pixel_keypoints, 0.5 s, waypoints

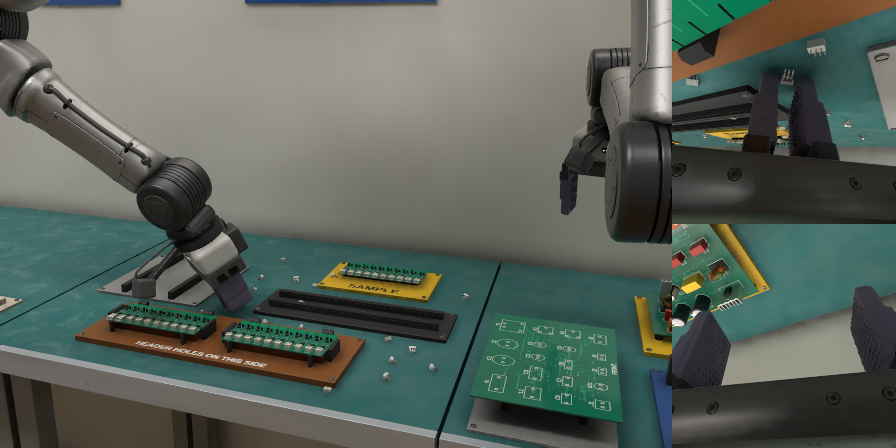R 364 -22 899, 7 92 38, -83 -16 53, 94. L -142 100 947, 37 80 46, -49 -25 84, 12. Base. Camera 1186, 0 -96 -28

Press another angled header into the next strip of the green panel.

R778343500816484500727465500 L359501499395599497402608502
